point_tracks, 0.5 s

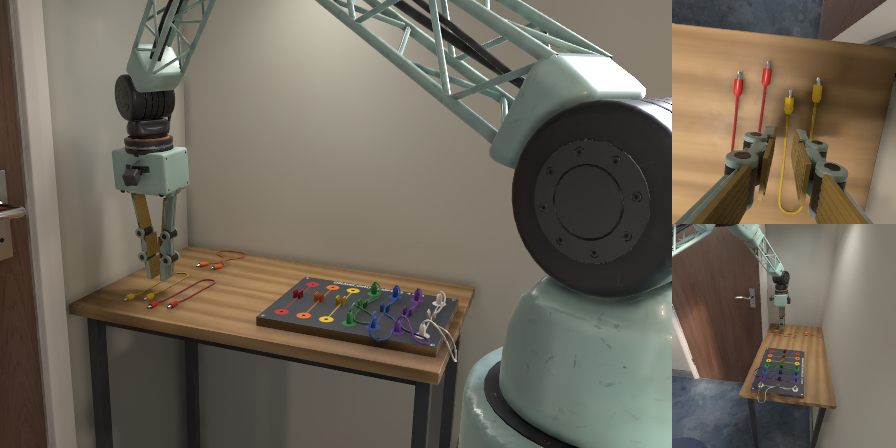R -354 86 1303, 0 95 30, -93 -11 34, 20. Base. Camera 1284, 3 -97 -25
0: (153.8, 208.4, 1.267)
1: (167.2, 267.0, 1.296)
2: (150.6, 264.5, 1.310)
base: (0.000, 0.000, 0.000)

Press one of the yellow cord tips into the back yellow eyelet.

0: (149.1, 218.6, 1.254)
1: (162.3, 277.1, 1.286)
2: (145.4, 274.2, 1.299)
